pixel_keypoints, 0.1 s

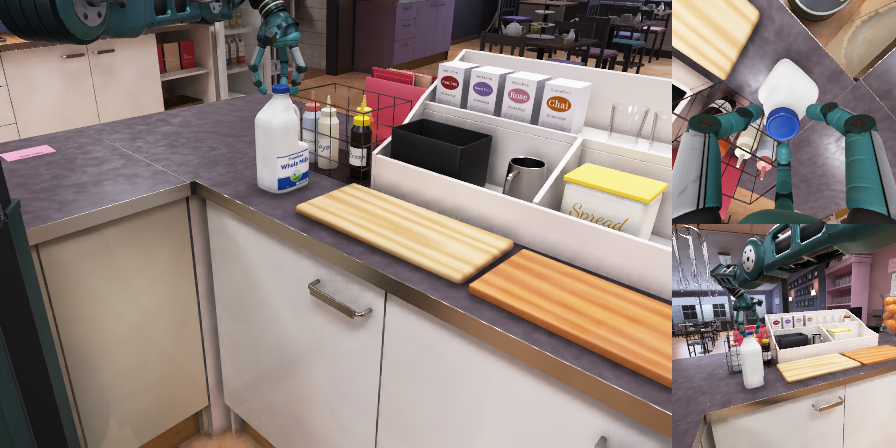R -128 -316 1280, -2 90 44, -82 -27 51, 60, tips 0 -38 153, 33 19 153, -33 19 153. Camera 1430, 2 -90 -44

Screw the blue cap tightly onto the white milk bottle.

R442211499457296504431291494t500500500i500500500m500500500
